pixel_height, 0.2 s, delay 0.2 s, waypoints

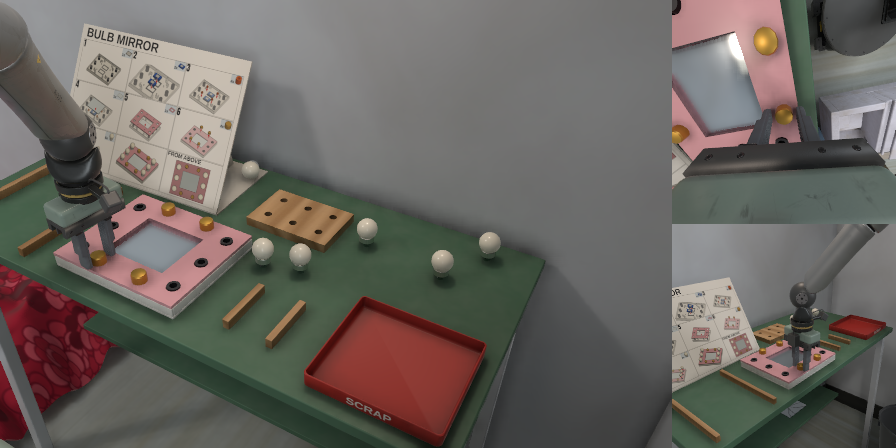R -376 656 812, 0 100 0, -59 0 -81, 35. Base. Camera 702, 2 58 81, 100 -3 0

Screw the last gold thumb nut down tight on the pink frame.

R096253046500420500477 B500500500
